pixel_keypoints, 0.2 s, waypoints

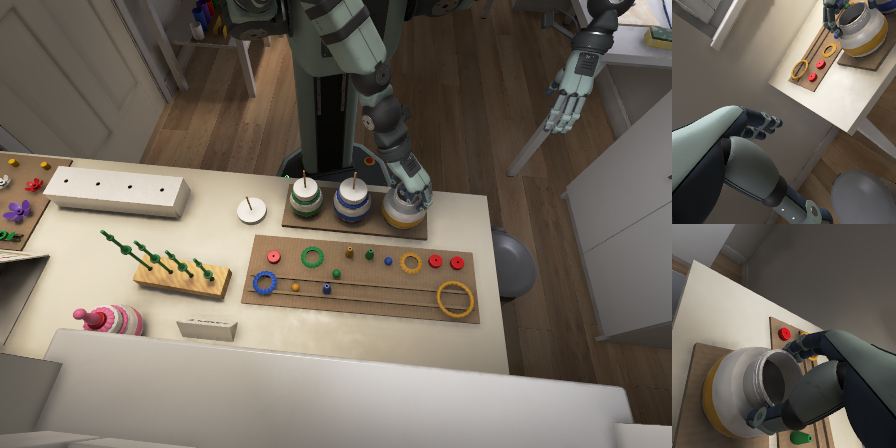R 155 -63 749, -2 47 88, 73 61 -31, 61, tips 12 2 104, 20 76 105, 5 76 105, -8 34 55. L 446 -237 724, -2 48 88, 27 -84 46, 81, tips 13 16 100, 17 -94 102, 4 -96 102, -11 -97 98. Base. Camera 1478, 2 -47 -88

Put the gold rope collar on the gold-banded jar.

R584402500t500500500i500500500m500500500r500500500 L748253500711305500711355500t500497502i502502501m501503502r500530501 B500500500
